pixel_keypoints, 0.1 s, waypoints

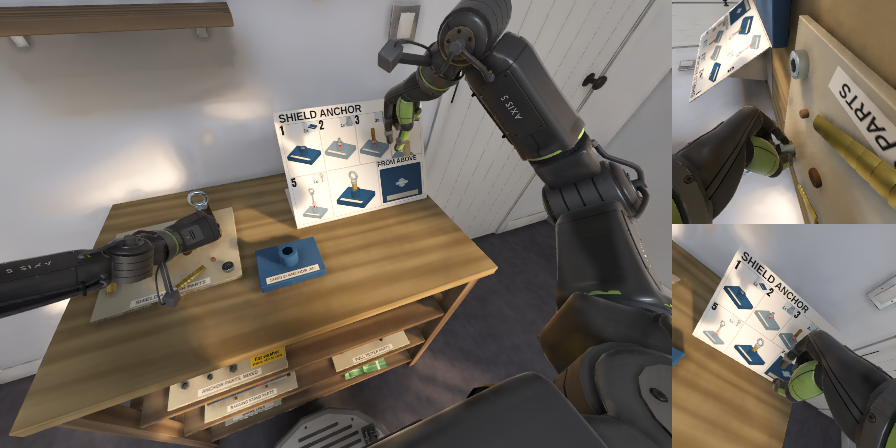R 120 -171 507, 0 71 71, -33 -67 67, 8, tips 15 30 124, 15 63 125, 6 44 75, -10 40 66, -21 39 60. L -340 21 639, -41 -8 91, -86 37 -35, 4, tips 15 -33 124, 16 -61 125, 7 -44 72, -10 -40 64, -21 -39 57. Base. Camera 500, 0 -70 -71

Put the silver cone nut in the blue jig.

R568277499559379504554372495t500499500i499500500m500500498r500500500l500500499 L342476403359492434363485428t500494499i501505499m500500495r500499497l500498496 B500500500
